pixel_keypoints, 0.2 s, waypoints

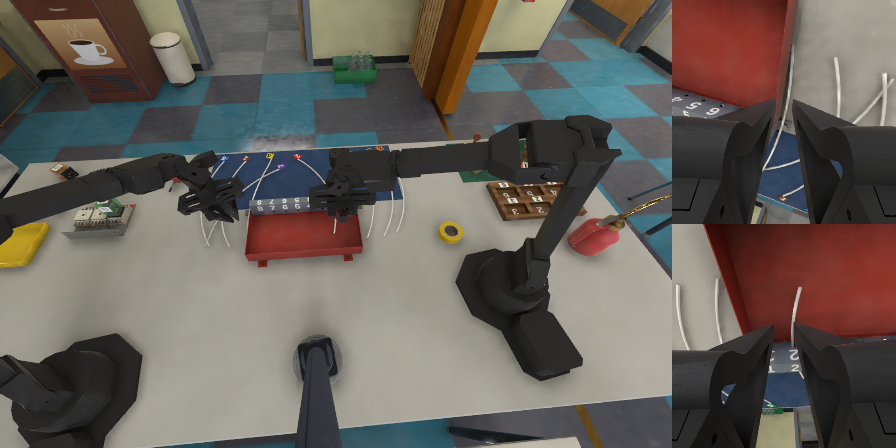R 13 -24 708, -2 39 92, -100 6 -5, 16. L -258 -17 697, 25 47 85, -95 29 12, 14. Camera 654, 0 -56 -83

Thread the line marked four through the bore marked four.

R517421490520465487508466487 L367456534392496530406490527
